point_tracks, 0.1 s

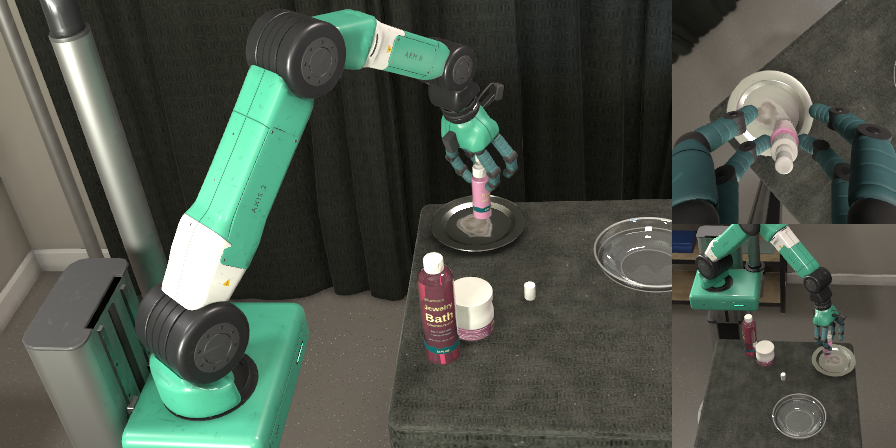R 257 -89 1550, 36 61 70, 67 35 -66, 50, tips 18 -33 146, 18 33 146, -18 21 148, -18 -21 148. Camera 1001, -15 -80 -58
0: (466.0, 122.9, 1.466)
1: (468.8, 164.9, 1.573)
2: (500.3, 177.7, 1.527)
3: (0.018, -0.033, 0.146)
4: (0.018, 0.033, 0.146)
5: (-0.018, 0.021, 0.148)
6: (-0.018, -0.021, 0.148)

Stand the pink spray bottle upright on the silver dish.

0: (461.6, 125.3, 1.498)
1: (463.3, 166.0, 1.605)
2: (495.2, 178.0, 1.561)
4: (0.018, 0.033, 0.147)
5: (-0.018, 0.009, 0.145)
6: (-0.018, -0.009, 0.145)
